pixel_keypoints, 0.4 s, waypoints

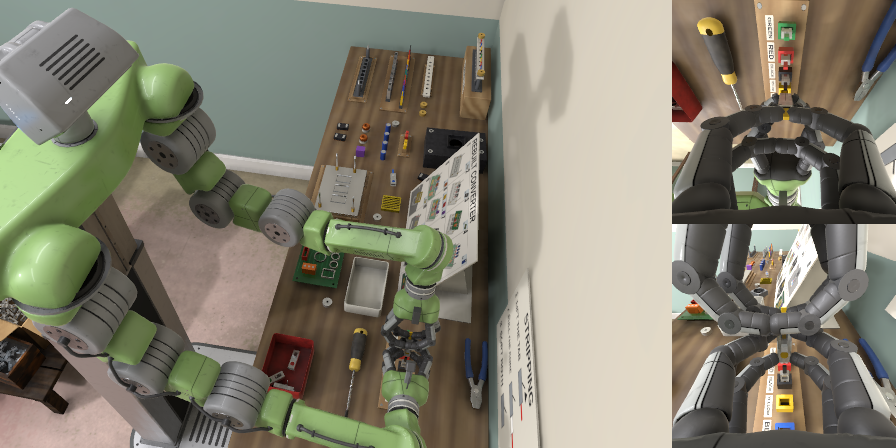R 158 277 1112, 17 -50 85, 98 14 -12, 10, tips 19 -13 146, 18 14 146, -18 13 146, -18 -13 146. L 157 260 1091, -7 85 53, 98 15 -11, 1, tips 18 10 130, 18 -7 131, -18 -14 127, -18 -3 127. Base. Camera 1990, 0 -63 -78

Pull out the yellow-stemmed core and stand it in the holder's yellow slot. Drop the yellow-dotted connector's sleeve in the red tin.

R567753510565689509575692510t500524487i500464479m500466479r500534480 L580620510575684509568682509t500487491i500523483m500513493r500487489 B500500500
